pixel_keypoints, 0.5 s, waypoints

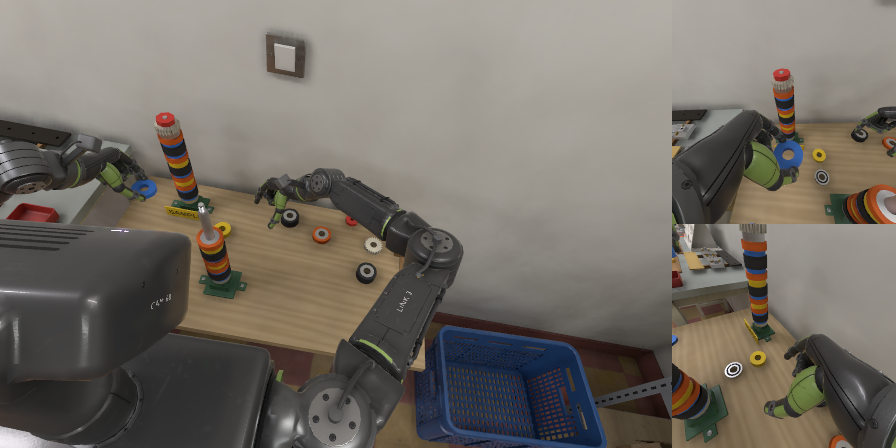R -186 -32 904, -54 69 48, -50 -72 47, 50, tips 15 2 125, 15 91 126, 6 43 74, -10 40 66, -21 39 59. L -415 -81 738, 37 48 80, 21 79 -57, 26, tips 15 -18 124, 14 -74 125, 7 -45 63, -10 -42 56, -22 -42 51. Base. Camera 868, 13 -60 -79

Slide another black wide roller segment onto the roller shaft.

R475438617453491618451461626t500499500m500500500r500500500l500500499 L291342401334429394343414387t501486497i502515497m500500500r500500500l500500500
